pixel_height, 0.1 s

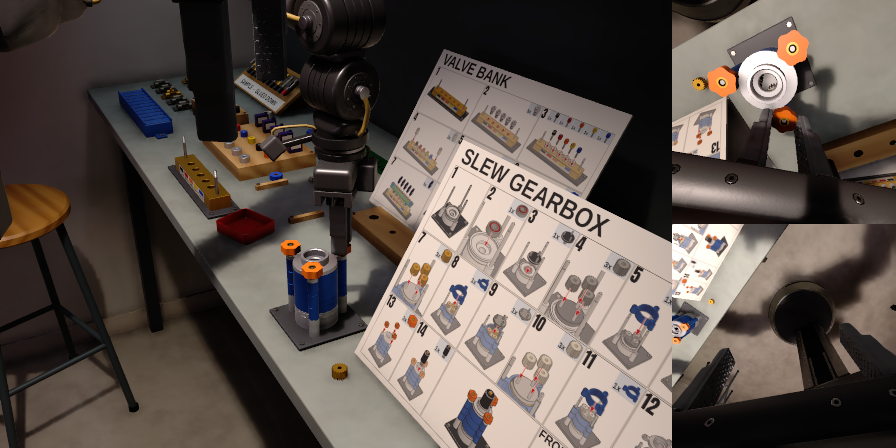R -56 123 424, 0 100 0, -16 0 -99, 110. L 1 448 829, 0 100 0, 18 0 98, 25. Camera 567, -1 46 89, 100 1 0

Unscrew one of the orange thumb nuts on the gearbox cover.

R246085444 L341238119500490500515
